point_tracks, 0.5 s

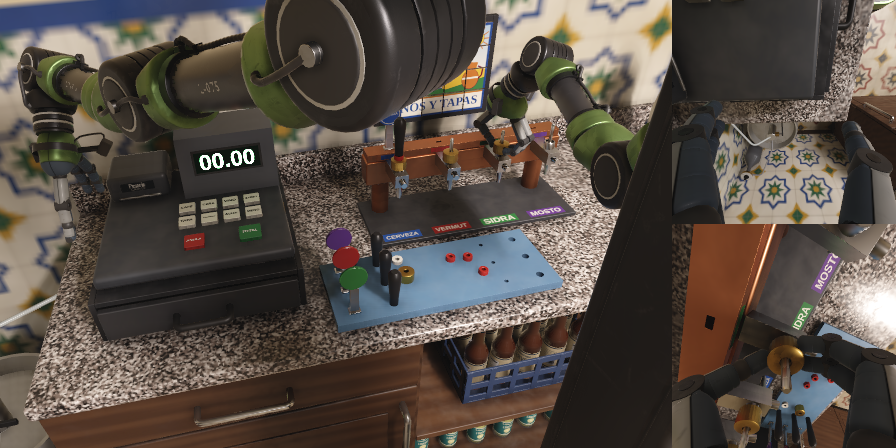R 371 -167 1213, 5 81 58, 67 40 -62, 25, tips 0 -21 128, 12 21 130, -12 21 130. L -456 -29 963, 4 80 60, 9 59 -80, 126, tips 0 75 145, 12 -74 147, -12 -74 147. Base. Camera 1687, -4 -80 -60
0: (506.3, 99.1, 1.143)
1: (490.6, 146.1, 1.227)
2: (507.8, 152.5, 1.199)
3: (0.000, -0.021, 0.128)
4: (0.012, 0.021, 0.130)
5: (-0.012, 0.021, 0.130)
10: (57.6, 148.1, 0.891)
11: (68.7, 231.8, 0.904)
12: (92.0, 185.2, 1.021)
13: (0.000, 0.075, 0.145)
14: (0.012, -0.074, 0.147)
15: (-0.012, -0.074, 0.147)
base: (0.000, 0.000, 0.000)

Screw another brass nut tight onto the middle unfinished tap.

0: (506.1, 99.5, 1.139)
1: (487.7, 146.2, 1.224)
2: (509.0, 152.4, 1.197)
3: (0.000, -0.024, 0.128)
4: (0.012, 0.024, 0.130)
5: (-0.012, 0.025, 0.131)
10: (56.9, 148.5, 0.889)
11: (68.1, 232.3, 0.903)
12: (91.5, 185.6, 1.020)
